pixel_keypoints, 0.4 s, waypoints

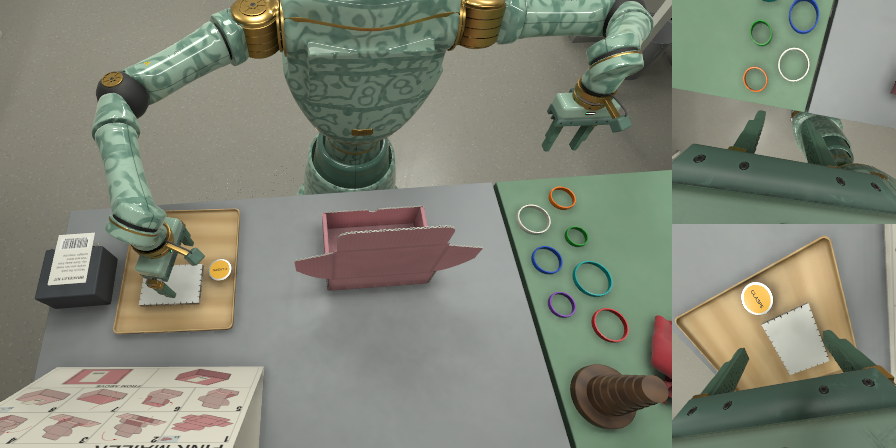R -326 89 872, 0 45 89, -16 88 -44, 105. L 486 -173 909, 0 56 83, -100 5 -3, 51. Base. Camera 911, 2 -45 -89

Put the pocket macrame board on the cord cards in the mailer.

R300542502328535502320619501 L750313500 B500500500
